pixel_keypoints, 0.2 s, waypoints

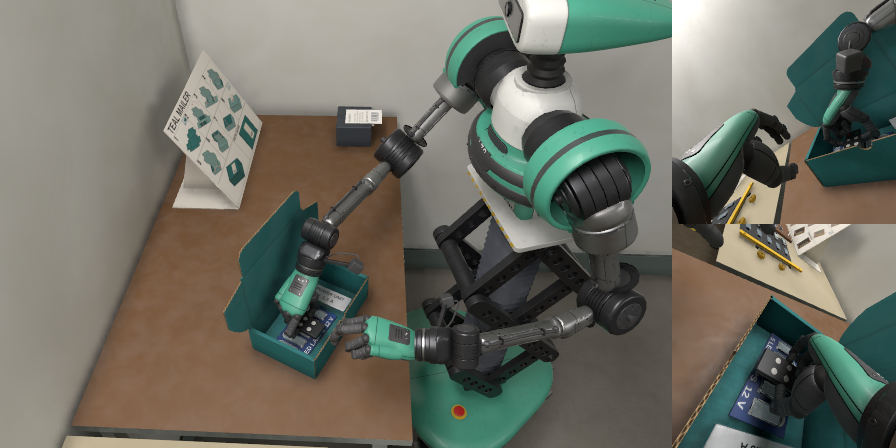R -72 227 1191, 3 71 70, -54 60 -59, 22, tips 17 21 106, 17 72 108, 6 45 63, -10 42 56, -22 42 51. L 23 231 1027, -70 42 58, 70 56 44, 39, tips 15 -20 124, 24 -74 125, 7 -74 126, -10 -40 66, -21 -39 60. Base. Camera 1028, -2 -71 -71

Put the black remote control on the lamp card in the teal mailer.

R463604507470647502463660510t500506499i501493497m500499501r500501499l500500500 L558648500t500500500r500500500l500500500
